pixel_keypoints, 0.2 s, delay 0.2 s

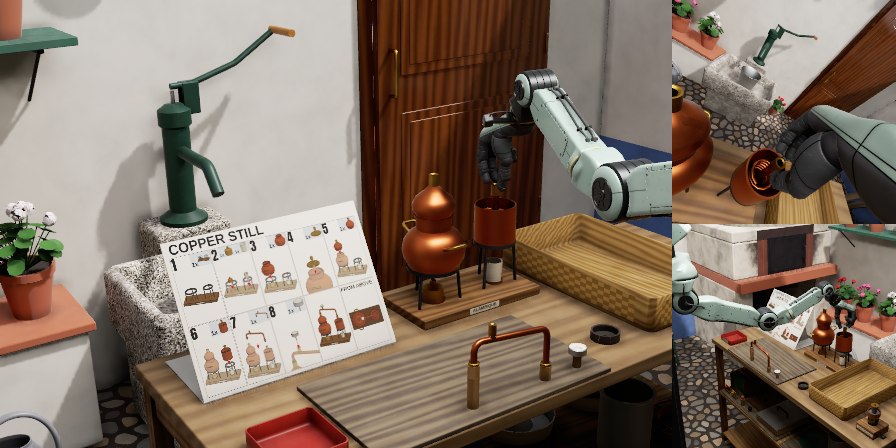R 347 -97 1984, 4 92 39, -28 -37 89, 30, tips 19 32 148, 31 80 149, 8 80 150, -13 49 79. Base. Camera 1706, -3 -94 -34

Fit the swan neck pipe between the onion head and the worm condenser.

R663345468665431470655422467t501502500i500500500m500500500r500500500 B500500500
